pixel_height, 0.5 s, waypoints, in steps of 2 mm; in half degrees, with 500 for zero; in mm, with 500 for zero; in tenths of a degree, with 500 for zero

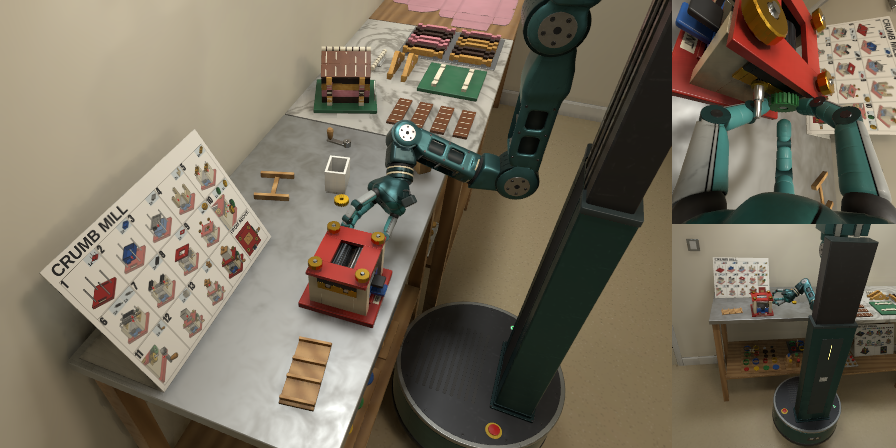R 29 759 770, -72 42 -55, -70 -42 58, 26, tips 0 -28 152, 22 13 152, -10 6 148. Base. Camera 1700, 0 69 72, 100 0 0

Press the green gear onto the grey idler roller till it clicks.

R350231470500500500484t500513495i484491493m504498497 B500500500
